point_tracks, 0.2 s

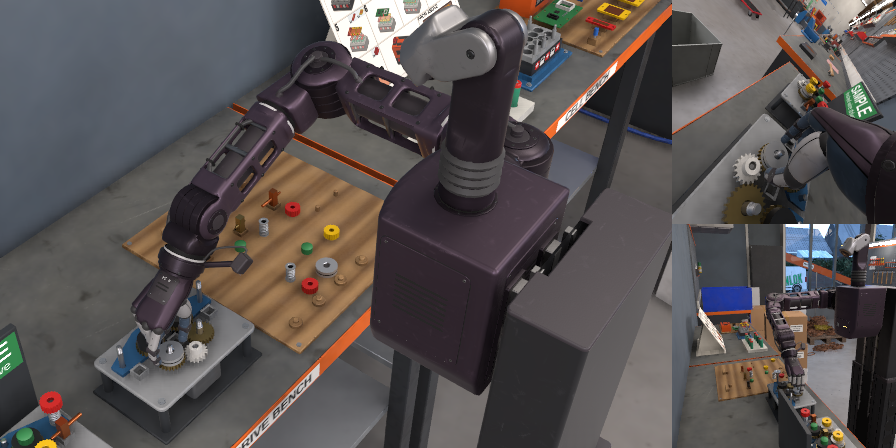R -233 173 1307, -3 75 66, -56 53 -63, 26, tips 12 13 104, 13 65 106, 6 38 53, -9 36 47, -18 35 43. Base. Camera 1990, 3 -75 -67
0: (160.7, 286.0, 1.228)
1: (179.7, 336.3, 1.322)
2: (157.5, 356.5, 1.293)
3: (0.012, 0.013, 0.104)
4: (0.013, 0.065, 0.106)
5: (0.006, 0.038, 0.053)
6: (-0.009, 0.036, 0.047)
7: (-0.018, 0.035, 0.043)
base: (0.000, 0.000, 0.000)

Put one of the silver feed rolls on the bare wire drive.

0: (167.8, 264.6, 1.217)
1: (188.0, 315.7, 1.313)
2: (162.6, 337.9, 1.281)
3: (0.012, 0.010, 0.104)
4: (0.013, 0.070, 0.106)
5: (0.006, 0.038, 0.058)
6: (-0.009, 0.034, 0.052)
7: (-0.017, 0.033, 0.047)
